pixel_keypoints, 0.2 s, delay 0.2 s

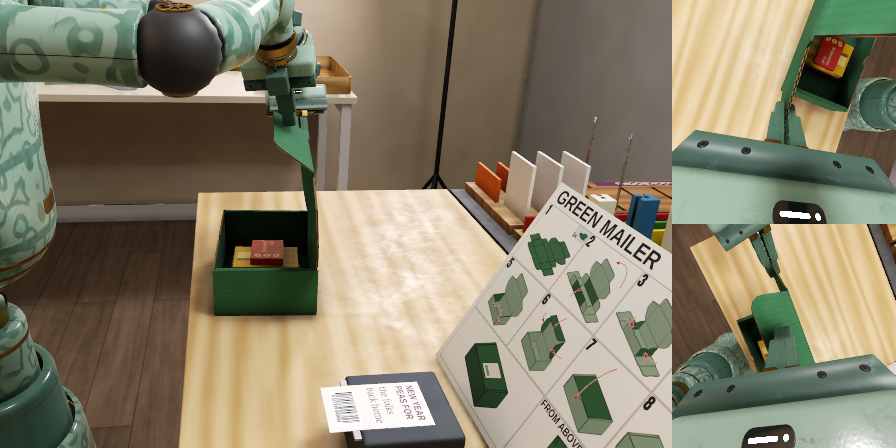R -77 -176 1091, 10 66 74, 99 -5 -10, 0. L -66 -140 1251, 11 99 -7, -97 9 -23, 3. Base. Camera 542, 4 -92 -39

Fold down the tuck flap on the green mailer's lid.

R437289522442381516457380516 L459298502461390503469390502 B500500500
